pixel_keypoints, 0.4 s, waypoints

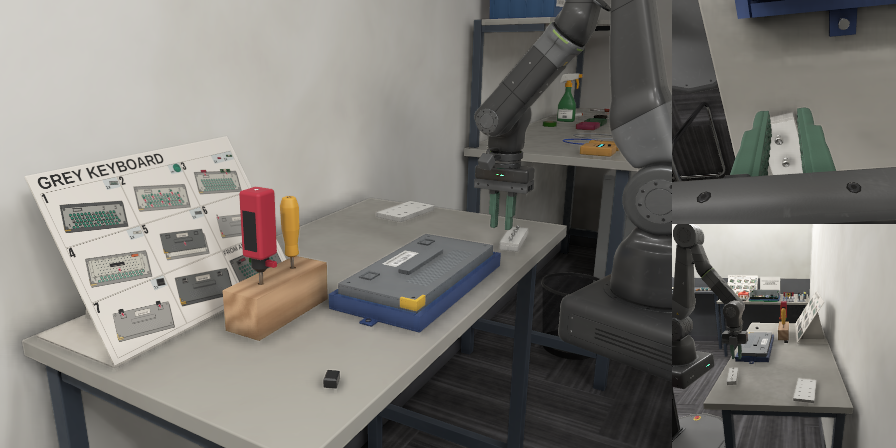R 349 -3 1326, 2 96 28, -83 -14 54, 20. Base. Camera 448, -2 -96 -28

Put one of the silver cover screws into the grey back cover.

R676424526681506526664503525 B500500500
